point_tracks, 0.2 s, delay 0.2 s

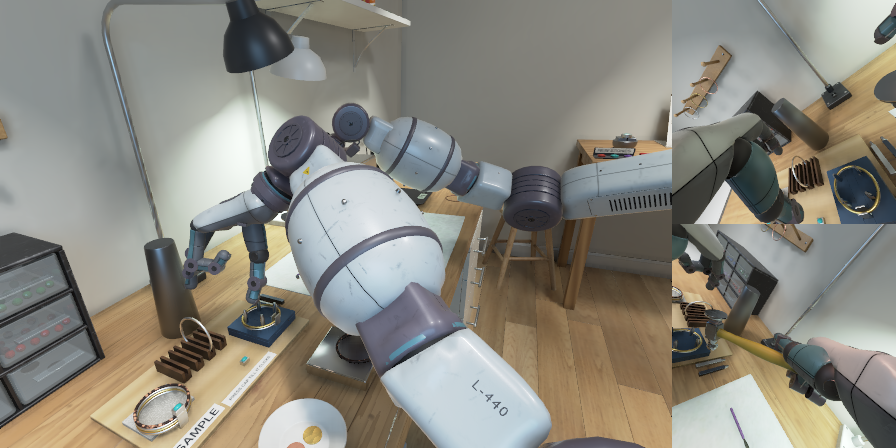R -99 -20 832, -8 90 42, -100 -5 -9, 0, tips 83 119 97, 33 54 71, 7 54 66. L -182 97 557, -16 97 19, 97 18 -14, 56, tips 22 -6 154, 21 -110 155, 9 -55 93. Base. Camera 426, -6 -93 -38
0: (294.8, 165.7, 0.782)
1: (297.6, 214.9, 0.833)
2: (289.1, 214.5, 0.832)
3: (0.083, 0.119, 0.097)
4: (0.033, 0.054, 0.071)
5: (0.007, 0.054, 0.066)
10: (228.2, 210.5, 0.534)
11: (243.3, 289.2, 0.551)
12: (198.7, 279.2, 0.562)
13: (0.022, -0.006, 0.154)
14: (0.021, -0.110, 0.155)
15: (0.009, -0.055, 0.093)
base: (0.000, 0.000, 0.000)

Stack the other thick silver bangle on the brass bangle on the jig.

0: (294.9, 165.2, 0.782)
1: (297.6, 214.6, 0.833)
2: (289.2, 214.2, 0.831)
3: (0.084, 0.118, 0.098)
4: (0.033, 0.056, 0.070)
5: (0.007, 0.056, 0.066)
10: (227.8, 216.9, 0.549)
11: (221.3, 298.4, 0.538)
12: (182.3, 279.6, 0.560)
13: (0.022, -0.005, 0.154)
14: (0.021, -0.111, 0.155)
